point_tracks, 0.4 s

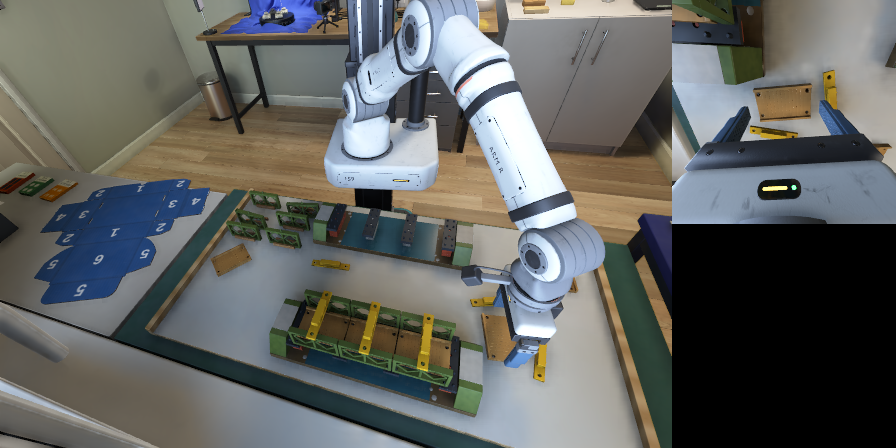R 300 187 551, 10 69 72, 17 -72 67, 100. Camera 599, -10 -69 -72
0: (528.8, 292.8, 0.465)
1: (512.3, 363.8, 0.511)
2: (498.9, 298.8, 0.592)

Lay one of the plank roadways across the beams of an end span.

0: (525.3, 298.3, 0.476)
1: (509.5, 367.3, 0.522)
2: (496.8, 303.0, 0.603)
